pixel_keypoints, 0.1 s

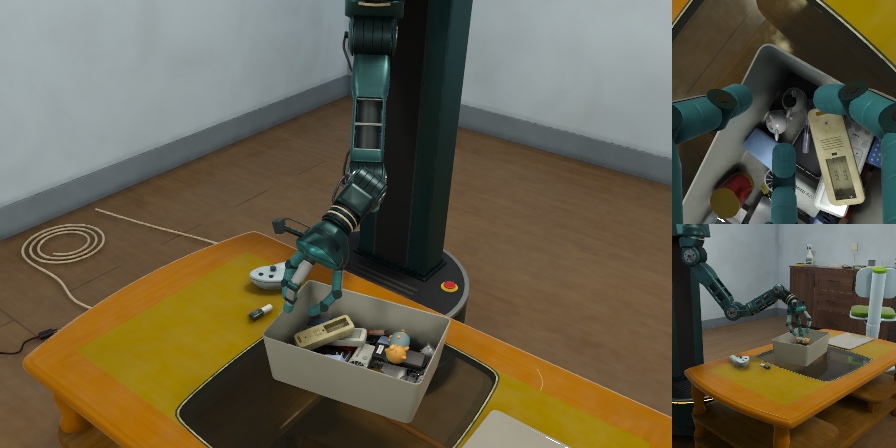R -70 142 1247, -43 87 23, 36 -7 93, 48, tips 0 -33 152, 28 16 153, -28 16 152. Camera 905, 2 -87 -50

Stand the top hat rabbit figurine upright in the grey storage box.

R488497509451590496478582516t500483500i516509500m484509500
